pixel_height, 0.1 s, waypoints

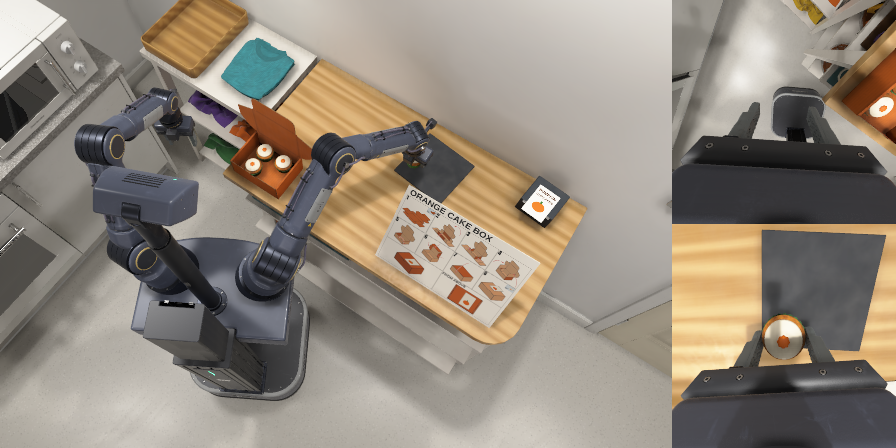R 256 1588 885, 13 97 20, 82 0 -57, 57. L -506 1534 922, 0 100 0, 100 0 -7, 66. Base. Camera 1671, 0 93 38, 100 0 0

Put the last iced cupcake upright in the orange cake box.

R388164109501501500497 L182140137500500500500 B500500500
